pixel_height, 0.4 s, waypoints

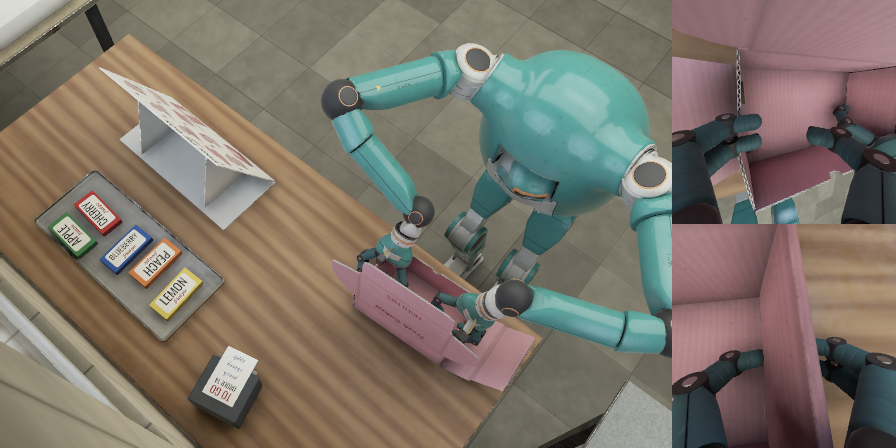R 83 1465 576, -39 82 -42, -77 -4 64, 37, tips 0 -29 130, 12 25 131, -12 26 130. L 239 1399 459, -42 90 10, -70 -39 60, 43, tips 0 31 129, 12 -29 130, -12 -30 131. Base. Camera 1479, -1 89 45, 100 1 0

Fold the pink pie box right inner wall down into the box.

R374282018500500500497t500503500i500500500m500500500 L445322066502500500505t500500501i500491503m500498501 B500500500
